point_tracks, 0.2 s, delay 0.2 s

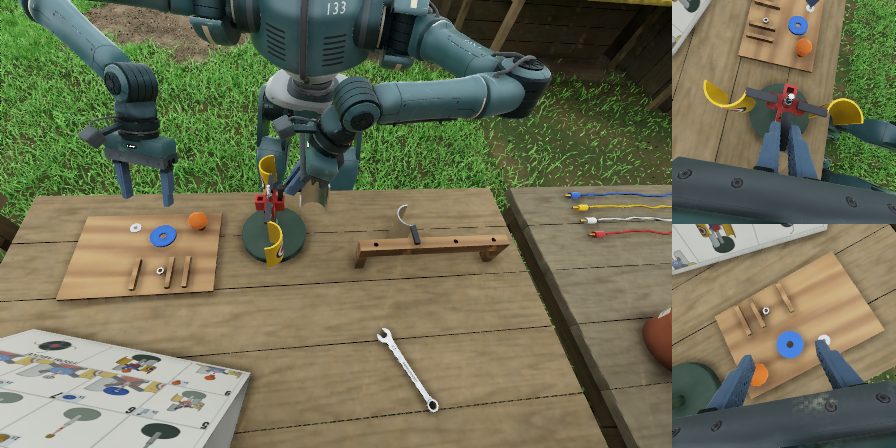R -376 -57 626, -16 86 48, -98 -20 2, 74. L -85 -75 605, -55 49 68, -8 -84 54, 11. Base. Camera 1462, 10 -54 -84
0: (138.6, 134.7, 0.568)
1: (169.6, 199.3, 0.625)
2: (124.2, 190.0, 0.627)
10: (323.9, 143.2, 0.524)
11: (291.1, 178.1, 0.614)
12: (291.2, 190.4, 0.597)
base: (0.000, 0.000, 0.000)

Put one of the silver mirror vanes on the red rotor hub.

10: (322.3, 146.8, 0.526)
11: (290.0, 182.4, 0.614)
12: (289.7, 190.4, 0.603)
